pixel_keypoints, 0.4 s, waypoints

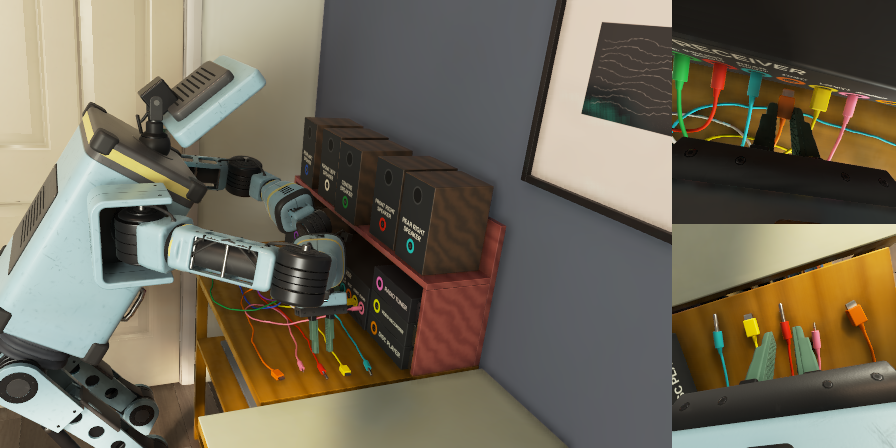R -31 277 1383, 4 100 -1, -94 3 -35, 22. L -3 186 1647, 25 85 46, 40 34 -85, 17. Base. Camera 1537, 9 -94 -33

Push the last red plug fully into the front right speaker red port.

R482619507 L488546502501603506498599497 B500500500
